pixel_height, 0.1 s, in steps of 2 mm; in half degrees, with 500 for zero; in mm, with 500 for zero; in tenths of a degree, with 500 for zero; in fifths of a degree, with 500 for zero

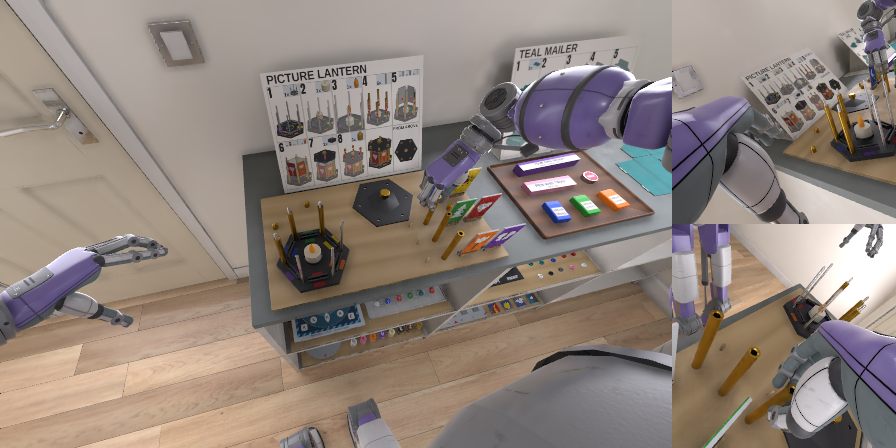R 235 481 405, 0 100 0, -88 0 -48, 18, tips 15 31 123, 23 65 125, 6 64 125, -10 40 65. L -311 407 168, 38 88 27, -34 40 -85, 96, tips 15 12 123, 21 -106 124, 4 -106 125, -13 -107 122. Base. Head -21 55. Camera 1400, 0 82 58, 100 0 0

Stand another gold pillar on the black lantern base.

R435200460500500500503t500498501i500500500m500500500r500500501 L141284497 B500500500
